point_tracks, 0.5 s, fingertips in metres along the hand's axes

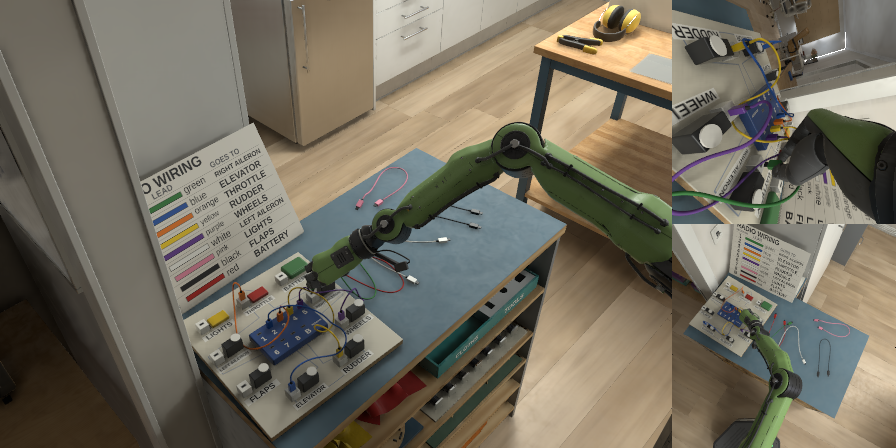R -46 124 1359, -47 34 82, -72 39 -57, 2, tips 17 35 125, 16 58 126, 7 45 63, -10 43 55. Base. Camera 1941, -4 -75 -66
0: (339.8, 264.6, 1.261)
1: (317.3, 278.0, 1.365)
2: (309.9, 282.4, 1.353)
3 thumb: (0.017, 0.035, 0.125)
4 index: (0.016, 0.058, 0.126)
5 middle: (0.007, 0.045, 0.063)
6 ring: (-0.010, 0.043, 0.055)
base: (0.000, 0.000, 0.000)

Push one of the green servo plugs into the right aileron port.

0: (339.4, 265.7, 1.261)
1: (317.1, 279.1, 1.366)
2: (310.2, 283.2, 1.354)
3 thumb: (0.017, 0.047, 0.121)
4 index: (0.018, 0.046, 0.122)
5 middle: (0.007, 0.045, 0.064)
6 ring: (-0.010, 0.043, 0.056)
